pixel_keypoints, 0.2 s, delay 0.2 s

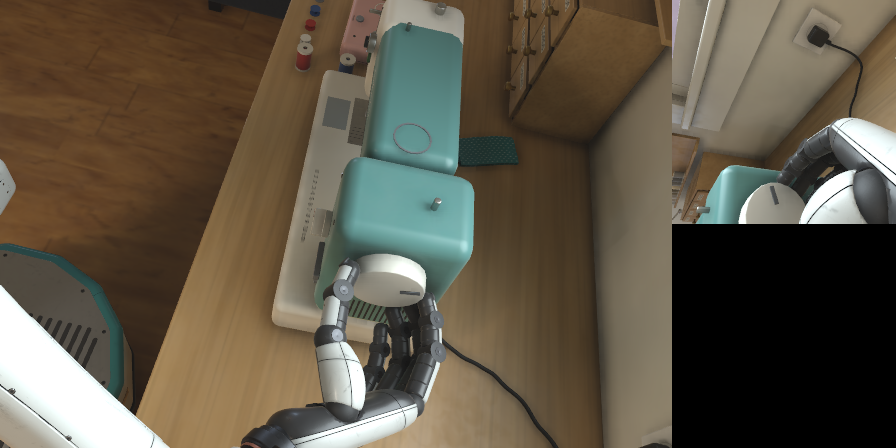R 54 76 640, 17 -86 48, 80 40 44, 78, tips 21 16 177, 29 116 178, 5 116 179, -17 109 173, -39 112 155. Camera 797, 15 -52 -84

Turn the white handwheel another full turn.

R535769484509596537586610459t500503500i500496500m500497500r500500500l500500500
